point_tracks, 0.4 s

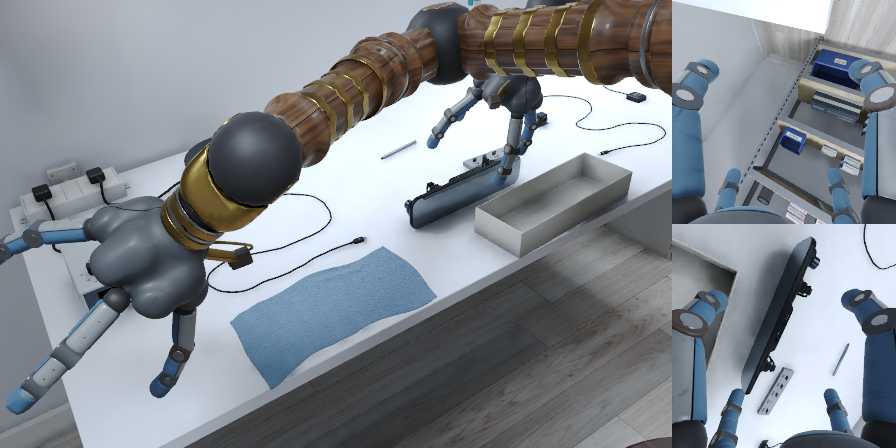R 285 -159 1206, -27 71 66, -23 -71 67, 182, tips 0 -100 182, 102 0 181, 0 102 181, -102 0 181. L -270 106 647, -71 58 40, 70 67 27, 195, tips 0 110 179, 110 0 179, 0 -110 179, -110 0 179. Camera 712, -8 -82 -57
0: (505.7, 91.5, 1.128)
1: (499.5, 176.2, 1.139)
2: (459.5, 112.8, 1.274)
3: (0.000, -0.100, 0.182)
4: (0.102, 0.000, 0.181)
5: (0.000, 0.102, 0.181)
6: (-0.102, 0.000, 0.181)
10: (147.2, 259.9, 0.599)
11: (159.5, 382.4, 0.676)
12: (-4.0, 256.1, 0.618)
13: (0.000, 0.110, 0.179)
14: (0.110, 0.000, 0.179)
15: (0.000, -0.110, 0.179)
16: (-0.110, 0.000, 0.179)

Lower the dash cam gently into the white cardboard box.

0: (505.8, 91.6, 1.128)
1: (496.7, 171.6, 1.148)
2: (462.0, 116.6, 1.265)
3: (0.000, -0.082, 0.186)
4: (0.090, 0.000, 0.183)
5: (0.000, 0.090, 0.183)
6: (-0.091, 0.000, 0.183)
10: (147.1, 259.9, 0.599)
11: (159.5, 382.3, 0.676)
12: (-4.0, 256.2, 0.619)
